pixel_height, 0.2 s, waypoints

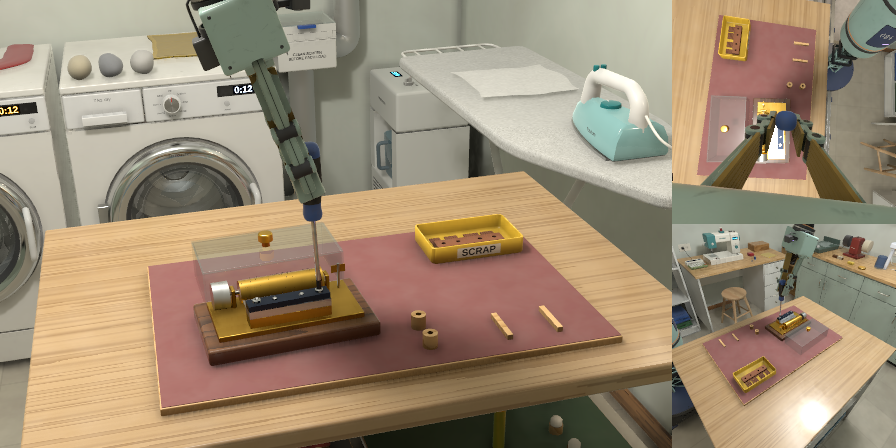R -54 414 1067, 31 95 1, 18 -4 -98, 31. Camera 652, -1 41 91, 100 3 0

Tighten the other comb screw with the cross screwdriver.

R303176237501475500469
